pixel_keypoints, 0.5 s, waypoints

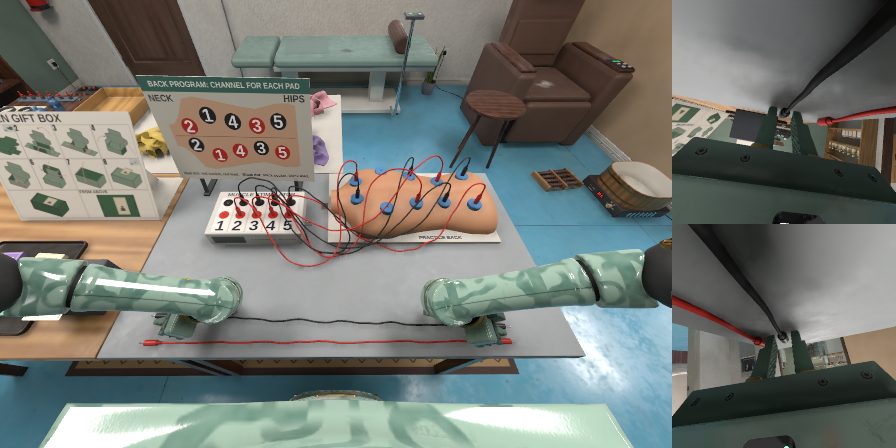R 362 226 554, 77 41 49, 4 -79 61, 21. L -396 209 567, -82 32 47, -4 79 -61, 21. Base. Head 0 53. Camera 593, 0 -61 -79

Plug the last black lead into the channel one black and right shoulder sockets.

R632630503659656514657642491 L357621502326642513330628491 B500500500
